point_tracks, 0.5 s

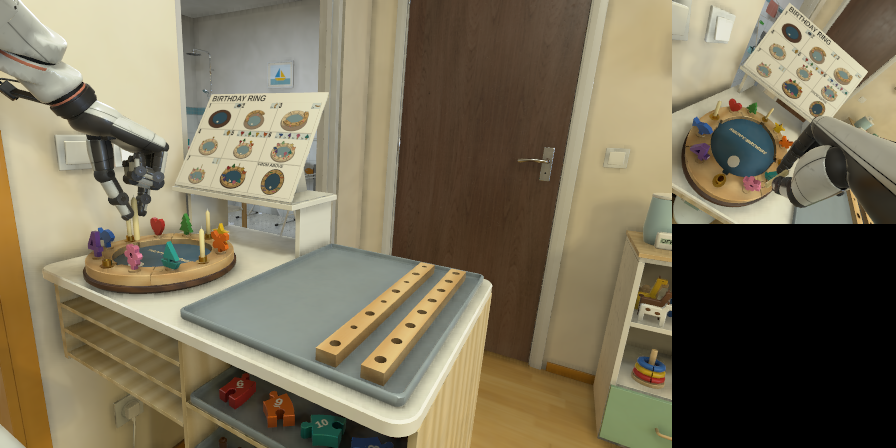R -376 -31 720, 0 96 28, 52 -24 82, 0, tips 21 54 177, 23 80 179, 9 64 89, -14 61 80, -31 59 72. Base. Camera 326, 4 -97 -24
0: (122.8, 140.5, 0.686)
1: (127.6, 207.4, 0.712)
2: (137.8, 205.2, 0.728)
3: (0.021, 0.054, 0.177)
4: (0.023, 0.080, 0.179)
5: (0.009, 0.064, 0.089)
6: (-0.014, 0.061, 0.080)
7: (-0.031, 0.059, 0.072)
base: (0.000, 0.000, 0.000)

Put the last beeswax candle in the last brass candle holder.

0: (91.2, 159.2, 0.724)
1: (96.1, 222.1, 0.749)
2: (106.4, 219.8, 0.766)
3: (0.021, 0.062, 0.175)
4: (0.023, 0.073, 0.176)
6: (-0.014, 0.061, 0.079)
7: (-0.030, 0.059, 0.072)
